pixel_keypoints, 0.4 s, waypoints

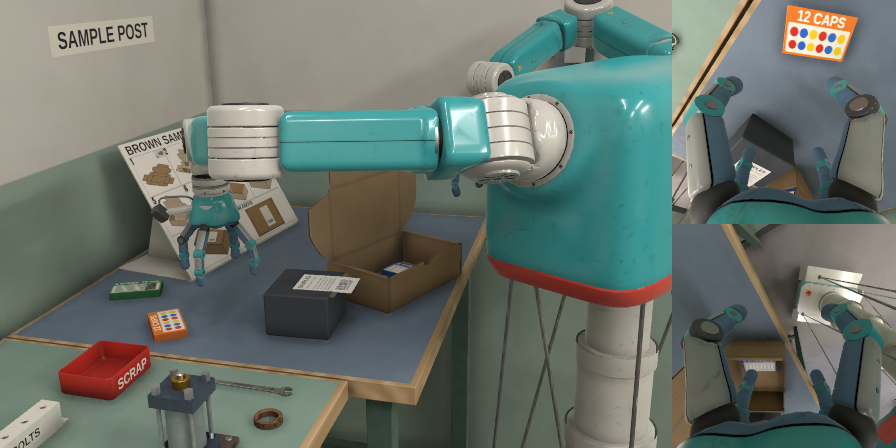R 296 -68 1513, 2 95 30, 6 30 -95, 101, tips 0 -57 123, 58 0 123, 0 57 123, -57 0 123. L -194 69 1276, 5 95 30, -95 -5 30, 111, tips 0 62 123, 62 0 123, 0 -62 123, -62 0 123. Base. Camera 554, -4 -95 -30

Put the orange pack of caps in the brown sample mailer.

R650357500641435502656459498t500500500i500500500m500500500r501500500 L327501518302594522369609512t500500500i501500500m500500500r499500500 B499500501
